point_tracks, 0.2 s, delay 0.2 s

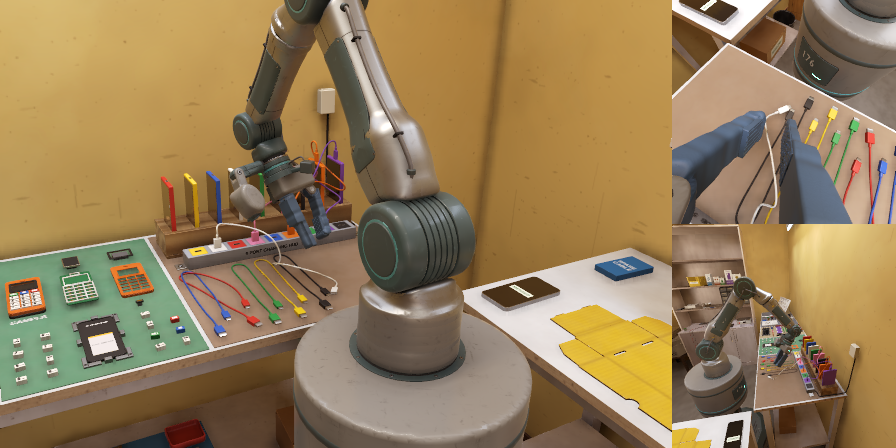R -50 33 1274, 43 90 -2, -73 33 -60, 24. Base. Camera 622, 3 -92 -39
0: (284.0, 185.0, 1.277)
1: (318.2, 235.8, 1.288)
2: (301.5, 243.5, 1.261)
base: (0.000, 0.000, 0.000)

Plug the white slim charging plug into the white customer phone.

0: (296.4, 197.3, 1.297)
1: (337.0, 241.8, 1.280)
2: (321.0, 248.4, 1.251)
